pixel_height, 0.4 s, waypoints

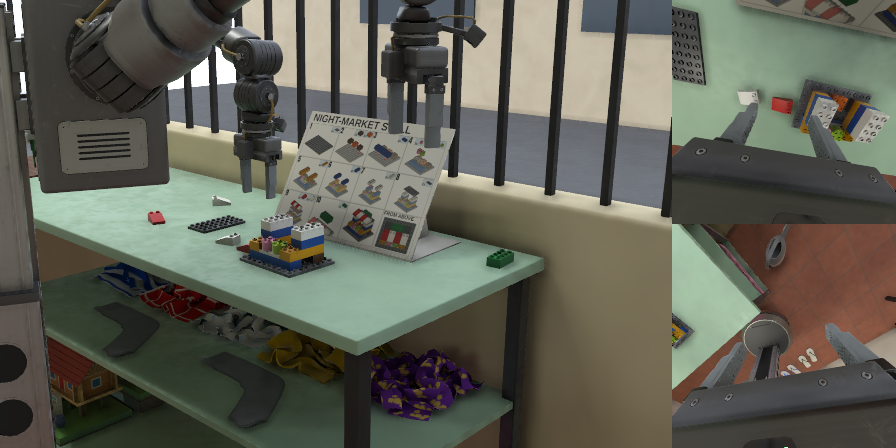R 109 197 1163, 0 100 0, 34 0 -94, 110. L -170 429 1771, 0 100 0, 70 0 -71, 70. Base. Camera 560, 0 27 96, 100 0 0

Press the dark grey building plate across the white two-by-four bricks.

R412131363500500500500 L225201072500499500500 B500500500
